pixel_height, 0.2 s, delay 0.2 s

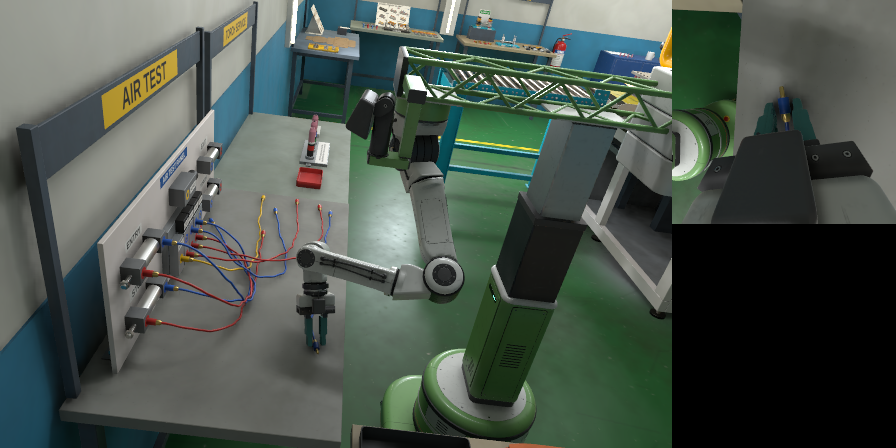R 62 934 1038, 11 86 -49, -97 0 -23, 26. Base. Camera 953, 6 49 87, 99 -12 0

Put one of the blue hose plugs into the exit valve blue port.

R315340019500500500474 B500500500
